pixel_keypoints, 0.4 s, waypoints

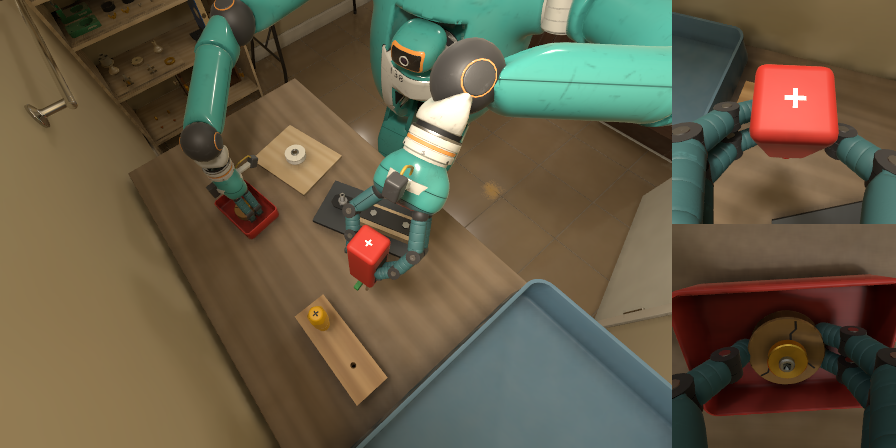R -230 -43 774, 9 47 88, 73 57 -38, 45, tips 0 -31 145, 12 31 146, -12 31 146. L 48 45 410, -37 84 41, -78 -52 35, 36, tips 0 31 145, 12 -22 146, -12 -22 146. Base. Camera 675, -7 -45 -89

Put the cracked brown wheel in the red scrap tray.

R390432500400460504419487496t500490500i500510500m500510500 L576428498522536492547560504t500474491i500521492m500520492
